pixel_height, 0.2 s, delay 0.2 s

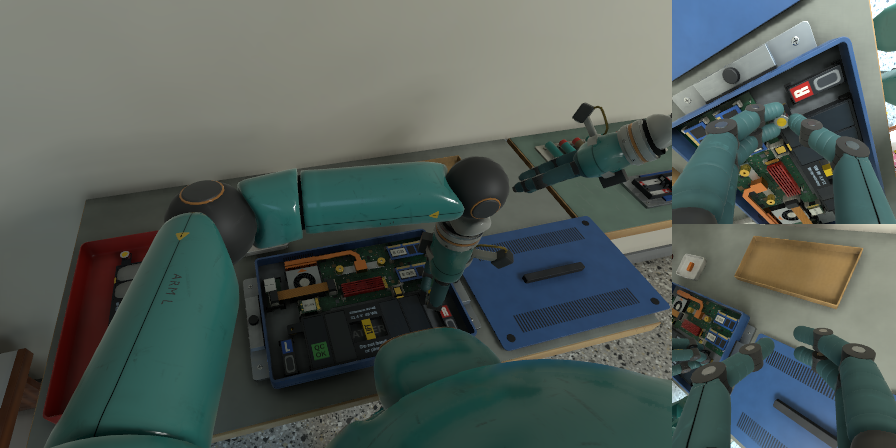R 336 452 488, -58 76 29, 70 28 65, 19, tips 0 -18 145, 12 17 147, -12 17 147. L 166 545 330, -1 100 1, -26 1 -96, 5, tips 0 13 145, 12 -8 147, -12 -11 146. Base. Camera 592, 1 76 65, 100 -2 0

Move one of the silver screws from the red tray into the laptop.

R526183141500500500499t500500500i500500500m500500500 L432292044500500500495t500495498i500503499m500505498 B500500500
